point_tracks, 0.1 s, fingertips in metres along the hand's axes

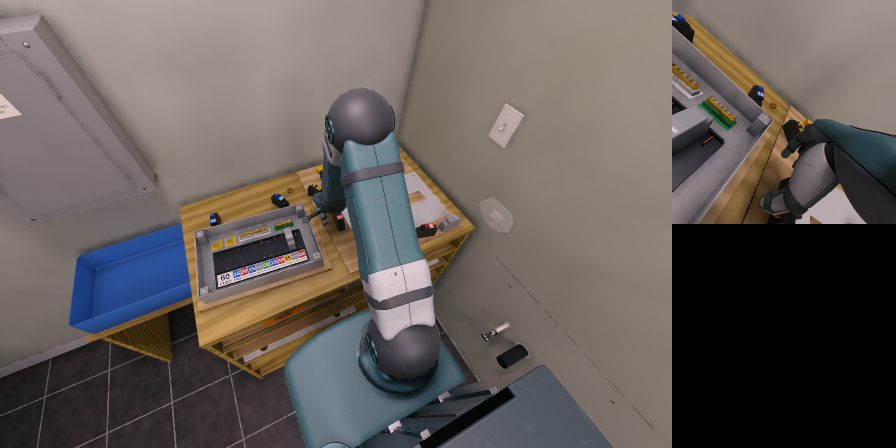R -52 -29 972, 1 58 82, -30 -78 55, 37, tips 15 11 124, 15 82 125, 7 44 75. Base. Head -24 54. Camera 870, 0 -59 -81
0: (318.6, 192.7, 0.874)
1: (322.8, 221.0, 0.956)
2: (318.5, 209.1, 0.988)
3 thumb: (0.015, 0.011, 0.124)
4 index: (0.015, 0.082, 0.125)
5 middle: (0.007, 0.044, 0.075)
base: (0.000, 0.000, 0.000)
head: (-0.426, 0.941)

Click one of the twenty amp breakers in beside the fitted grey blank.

0: (329.6, 188.8, 0.891)
1: (335.6, 216.2, 0.974)
2: (330.6, 204.7, 1.006)
4 index: (0.016, 0.082, 0.125)
head: (-0.425, 0.940)
